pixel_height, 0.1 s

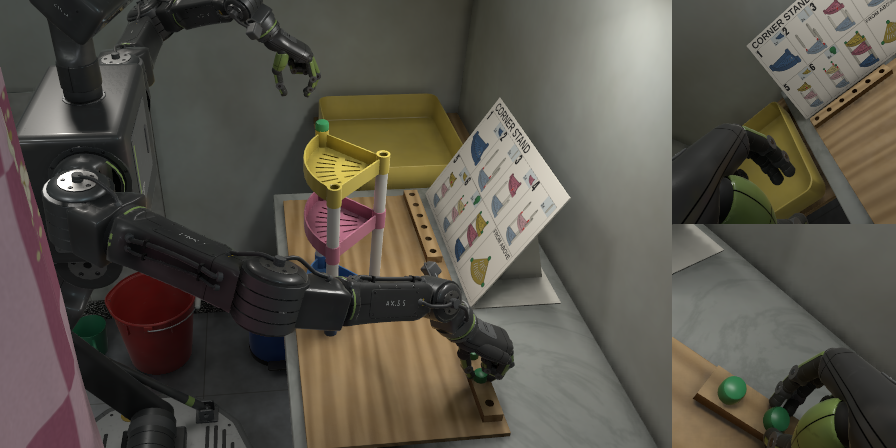R 277 912 824, 1 100 0, 99 -1 12, 18, tips 15 30 124, 24 62 126, 6 63 126, -10 41 61, -21 40 55. L -74 664 1421, 0 100 0, -99 0 -11, 35, tips 15 -22 124, 23 -71 125, 7 -71 125, -10 -40 66, -21 -39 60. Base. Camera 957, 1 59 81, 100 -2 0

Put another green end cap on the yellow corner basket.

R479371044500500500485t501513496i499493498m500492497r500501497l500500498 L295089293t500500500i500500500m500500500r500500500l500500500 B500500500
